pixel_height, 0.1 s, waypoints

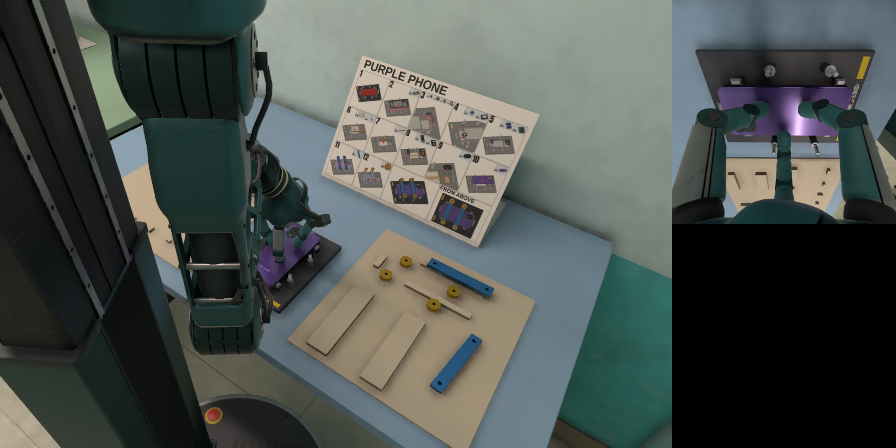R -65 671 649, 0 100 0, -90 0 -44, 39, tips 0 -29 152, 24 14 151, -24 14 152. Base. Camera 719, 4 68 73, 100 -6 0

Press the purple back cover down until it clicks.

R282248040500500500504t500498501i502501501m498501501 B501500500
